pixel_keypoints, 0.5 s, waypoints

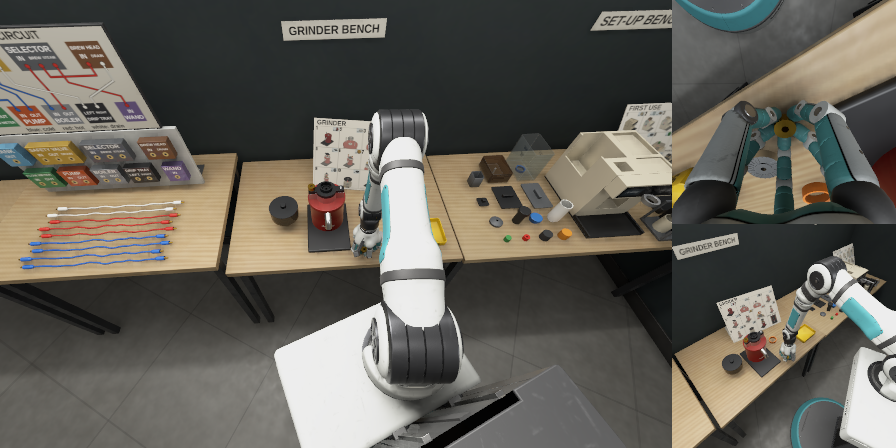R 113 99 1144, 0 58 81, -18 -80 57, 19, tips 0 -19 147, 19 -7 146, 10 15 146, -9 13 146, -16 -6 146. Base. Camera 1007, 0 -58 -82

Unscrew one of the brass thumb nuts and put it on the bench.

R530511501529545498526528504t500496500i504498500m503504500r497503500l496499500 B500500500
